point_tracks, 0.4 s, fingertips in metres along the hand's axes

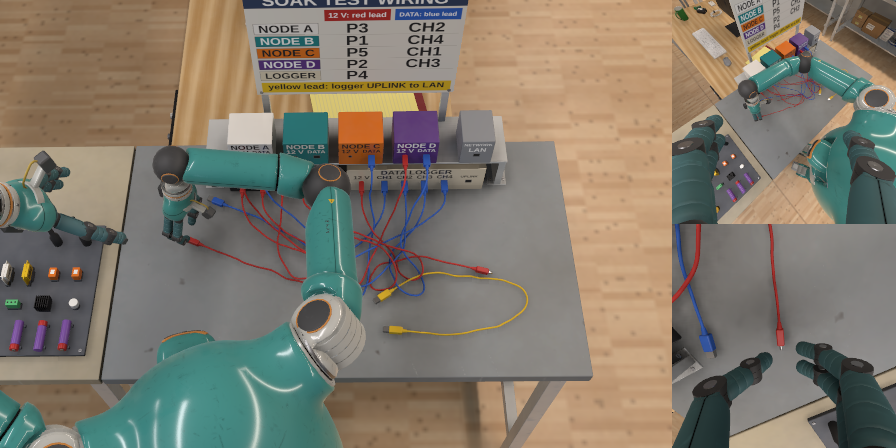R -322 8 1740, -4 52 86, -43 77 -48, 25, tips 0 -21 145, 12 21 146, -12 21 147. L -371 -25 1202, 46 0 89, 71 61 -37, 126, tips 0 75 145, 12 -74 147, -12 -74 147. Base. Camera 2433, -2 -50 -86
0: (178.4, 196.2, 1.638)
1: (190.9, 218.5, 1.751)
2: (180.0, 234.6, 1.730)
3 thumb: (0.000, -0.021, 0.145)
4 index: (0.012, 0.021, 0.146)
5 middle: (-0.012, 0.021, 0.147)
10: (20.7, 204.6, 1.095)
11: (115.5, 236.3, 1.175)
12: (57.3, 177.4, 1.228)
13 thumb: (0.000, 0.075, 0.145)
14 index: (0.012, -0.074, 0.147)
15 middle: (-0.012, -0.074, 0.147)
base: (0.000, 0.000, 0.000)

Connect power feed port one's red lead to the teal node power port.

0: (186.4, 208.2, 1.679)
1: (198.5, 229.4, 1.793)
2: (188.2, 245.6, 1.770)
4 index: (0.012, 0.022, 0.147)
10: (20.8, 204.6, 1.095)
11: (115.6, 236.3, 1.175)
12: (57.3, 177.4, 1.228)
